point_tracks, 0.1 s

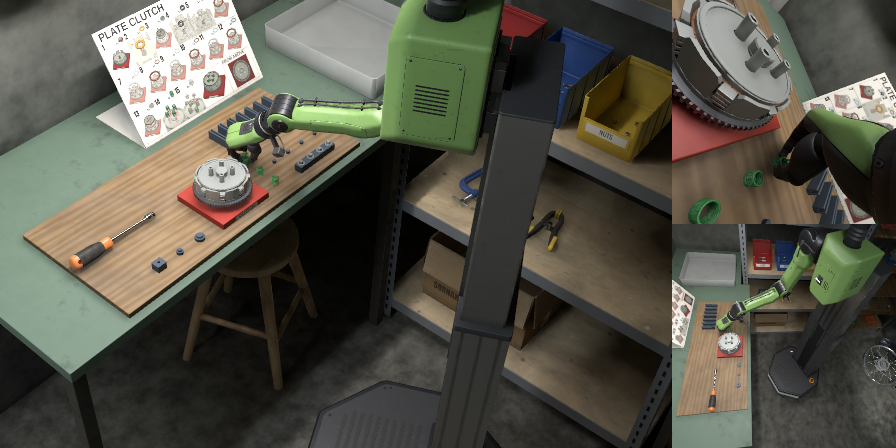R -218 -158 2236, 1 44 90, -99 -11 6, 4, tips 15 33 125, 16 61 126, 7 44 68, -10 41 60. Base. Camera 2317, 4 -73 -69
0: (239.3, 130.7, 2.129)
1: (249.2, 157.8, 2.236)
2: (239.4, 156.7, 2.237)
3: (0.015, 0.033, 0.125)
4: (0.016, 0.061, 0.126)
5: (0.007, 0.044, 0.068)
6: (-0.010, 0.041, 0.060)
base: (0.000, 0.000, 0.000)

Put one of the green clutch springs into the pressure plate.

0: (239.3, 130.8, 2.129)
1: (248.4, 157.7, 2.236)
2: (240.2, 156.8, 2.237)
3: (0.015, 0.039, 0.123)
4: (0.016, 0.055, 0.124)
6: (-0.010, 0.041, 0.061)
